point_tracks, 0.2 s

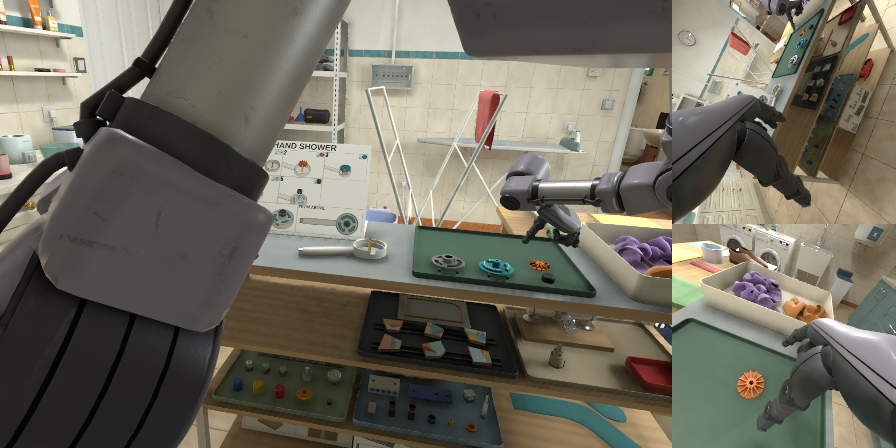R 537 47 1042, 2 79 61, 97 13 -20, 71, tips 15 -12 123, 26 104 124, 5 44 75, -11 40 66, -27 38 60. L -175 59 623, -21 80 56, -64 32 -69, 96, tips 15 12 123, 26 -105 124, 5 -106 125, -16 -106 122, -40 -102 103. Base. Camera 459, 3 -94 -33
0: (565.9, 202.5, 0.969)
1: (531.0, 239.4, 1.052)
2: (570.5, 244.7, 1.033)
3: (0.015, -0.012, 0.123)
4: (0.026, 0.104, 0.124)
5: (0.005, 0.044, 0.075)
6: (-0.011, 0.040, 0.066)
7: (-0.027, 0.038, 0.060)
10: (221.9, 195.4, 0.555)
11: (182.5, 279.0, 0.582)
12: (248.2, 248.6, 0.663)
13: (0.015, 0.012, 0.123)
14: (0.026, -0.105, 0.124)
15: (0.005, -0.106, 0.125)
16: (-0.016, -0.106, 0.122)
17: (-0.040, -0.102, 0.103)
base: (0.000, 0.000, 0.000)

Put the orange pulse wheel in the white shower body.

0: (564.9, 207.1, 0.973)
1: (530.3, 243.5, 1.055)
2: (569.4, 248.8, 1.037)
10: (222.3, 203.3, 0.559)
11: (183.2, 286.1, 0.586)
12: (248.4, 255.0, 0.667)
